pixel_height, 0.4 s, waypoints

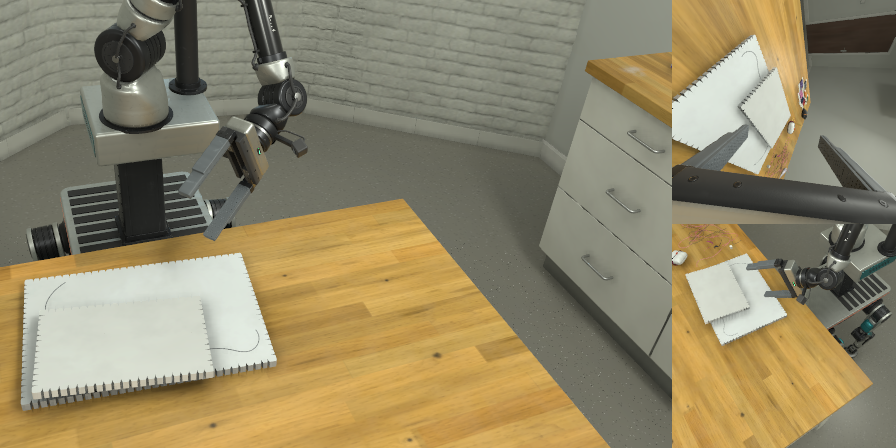R -169 730 1013, -45 44 -78, -22 -90 -38, 128. Camera 904, 5 59 81, 100 -9 0

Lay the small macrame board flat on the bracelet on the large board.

R200211176500500500500
